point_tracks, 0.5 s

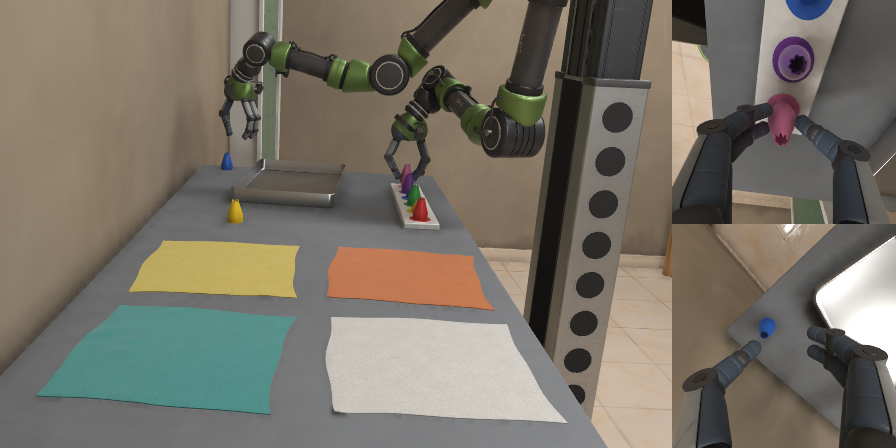R -266 -252 1846, -5 96 27, 82 19 -54, 50, tips 0 -34 145, 12 33 146, -12 33 146. L 178 -128 1713, -5 96 28, -99 -2 -12, 25, tips 0 20 146, 12 -20 147, -12 -23 147. Base. Camera 397, 5 -96 -28
0: (238.0, 86.3, 1.813)
1: (228.2, 129.3, 1.865)
2: (247.3, 132.4, 1.827)
3: (0.000, -0.034, 0.145)
4: (0.012, 0.033, 0.146)
5: (-0.012, 0.033, 0.146)
10: (408.8, 125.5, 1.680)
11: (396.3, 172.5, 1.710)
12: (413.6, 172.9, 1.716)
13: (0.000, 0.020, 0.146)
14: (0.012, -0.020, 0.147)
15: (-0.012, -0.023, 0.147)
base: (0.000, 0.000, 0.000)

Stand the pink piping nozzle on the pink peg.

0: (238.0, 86.3, 1.813)
1: (228.1, 129.3, 1.865)
2: (247.3, 132.4, 1.827)
4: (0.012, 0.032, 0.147)
5: (-0.012, 0.032, 0.147)
10: (408.5, 130.1, 1.683)
11: (398.8, 177.0, 1.714)
12: (410.6, 177.3, 1.718)
13: (0.000, 0.017, 0.145)
14: (0.012, -0.017, 0.146)
15: (-0.012, -0.020, 0.146)
